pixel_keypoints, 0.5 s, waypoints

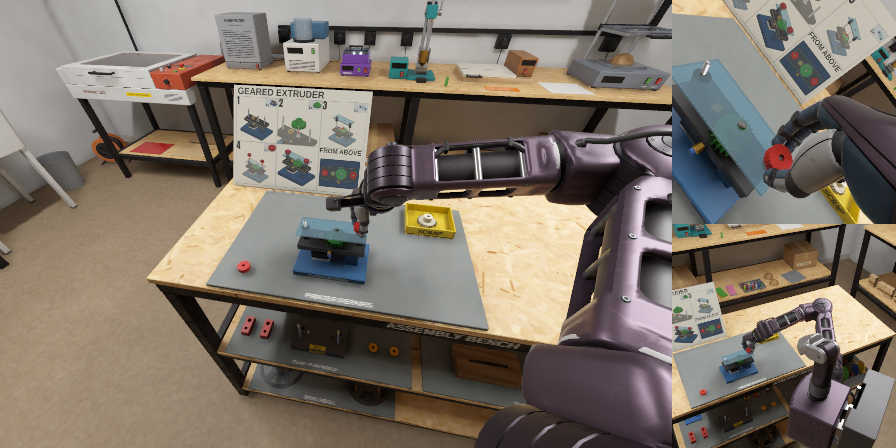R 49 5 536, 0 75 66, -12 -66 74, 21, tips 12 23 104, 20 56 105, 6 57 105, -9 36 47, -18 35 43. Base. Head -24 42. Camera 491, 0 -75 -67

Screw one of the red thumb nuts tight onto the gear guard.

R527424501519506517527497485t502508498i500496499m500496499r500500500l501499501 B500500500 E501500
